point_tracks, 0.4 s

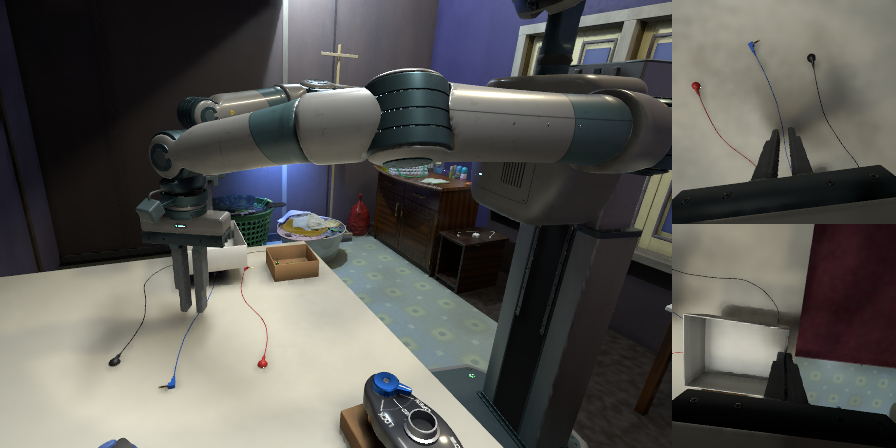R -303 11 864, -5 94 33, -40 -32 86, 2. L -248 138 638, -6 94 33, -100 -6 1, 16. Camera 383, 5 -94 -33
0: (203.1, 177.7, 0.824)
1: (207.1, 229.2, 0.854)
2: (206.2, 226.0, 0.873)
10: (187.6, 238.2, 0.598)
11: (182.7, 301.3, 0.638)
12: (203.1, 302.7, 0.638)

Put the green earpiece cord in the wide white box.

0: (203.2, 177.6, 0.824)
1: (207.2, 229.1, 0.854)
2: (206.3, 225.9, 0.873)
10: (188.8, 250.0, 0.606)
11: (183.8, 311.7, 0.645)
12: (203.9, 313.1, 0.645)
